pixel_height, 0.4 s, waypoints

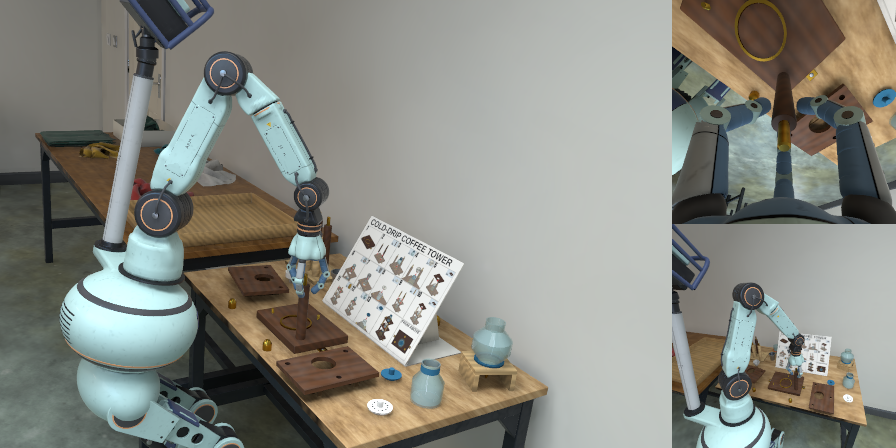R -20 674 1585, 1 100 0, 71 -1 -71, 34, tips 0 -25 146, 22 12 146, -22 13 147. Base. Camera 839, 3 30 95, 100 -9 0

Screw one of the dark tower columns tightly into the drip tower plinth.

R304288165499389500501t500501500i500500500m501500500 B500500500
